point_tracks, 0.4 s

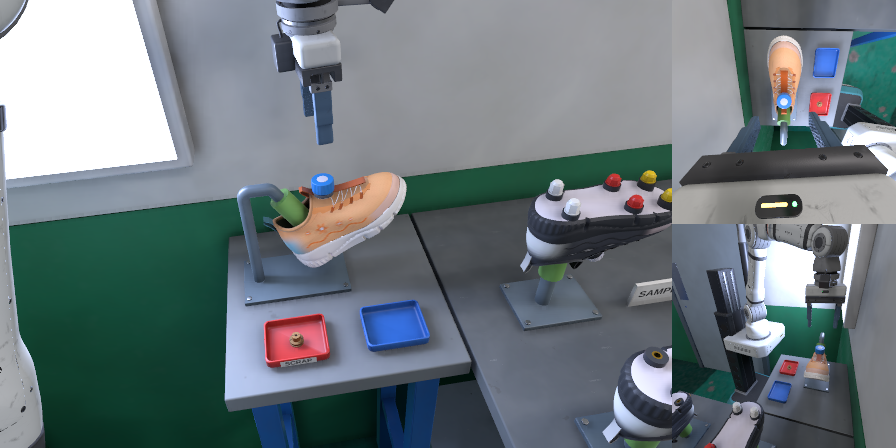R -24 -137 660, 6 77 64, 25 61 -75, 70. Camera 592, -5 -77 -63
0: (308.2, 26.2, 0.583)
1: (309.2, 104.3, 0.693)
2: (324.4, 135.3, 0.626)

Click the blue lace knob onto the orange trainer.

0: (307.2, 11.4, 0.573)
1: (308.2, 93.2, 0.683)
2: (323.7, 123.4, 0.615)
